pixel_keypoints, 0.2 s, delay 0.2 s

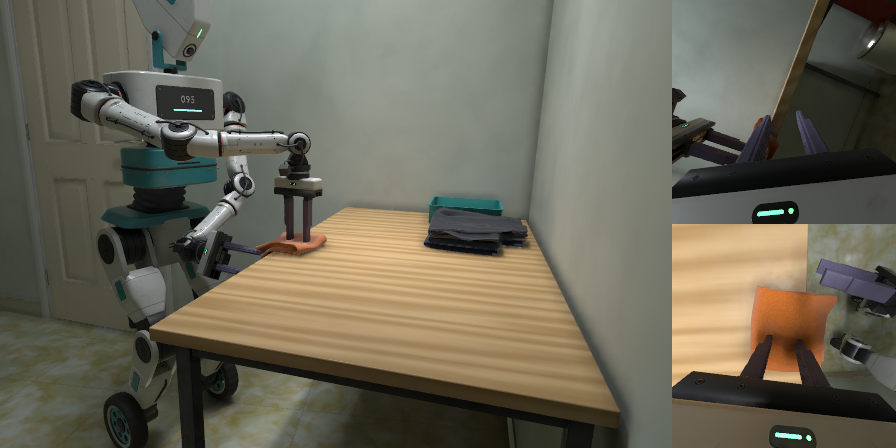R -106 35 1255, -1 98 22, -88 -11 45, 44. L -221 102 1177, 84 10 -53, -26 94 -23, 46. Base. Camera 1120, 2 -98 -22

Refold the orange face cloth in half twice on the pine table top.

R461454500472520499451515502 L383541496414572505418530492 B500500500
